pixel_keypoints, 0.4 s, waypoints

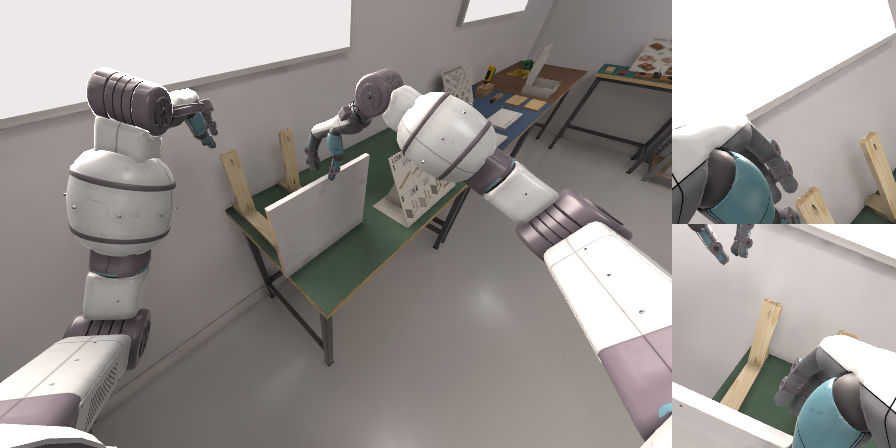R -36 -159 691, -15 79 60, -70 -51 50, 49, tips 21 23 153, 33 92 155, 9 92 154. L -335 -232 633, 2 32 95, 31 90 -31, 16, tips 21 -40 154, 34 -76 154, 9 -76 155. Base. Head 2 46. Camera 1537, 0 -70 -72

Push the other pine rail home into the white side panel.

R492376546494442547481429538t500508500i500494500m500495501 L344313500374374502372362498t500500500i500501501m500500500 B500500500
